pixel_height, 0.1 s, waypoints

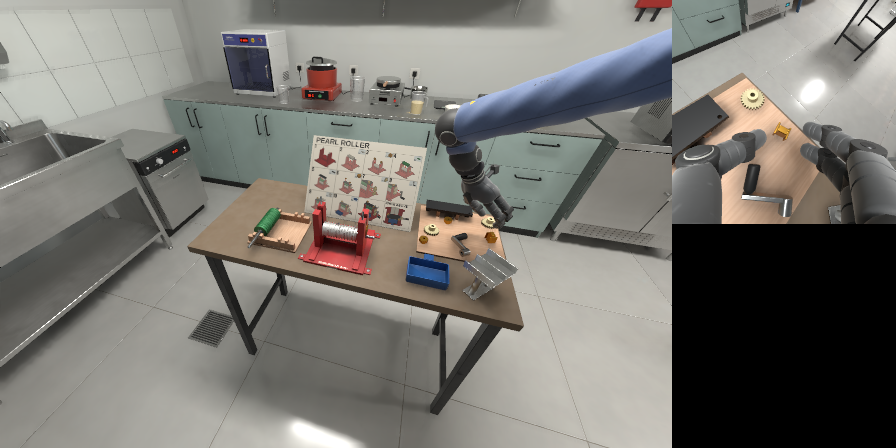R 496 528 686, 58 81 7, 38 -19 -90, 45, tips 0 -34 176, 15 34 178, -15 33 178. Base. Head 2 39. Camera 649, 0 63 77, 100 0 0

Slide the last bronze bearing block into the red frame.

R494221099500508499499t500500500i500500500m500500500 E497500
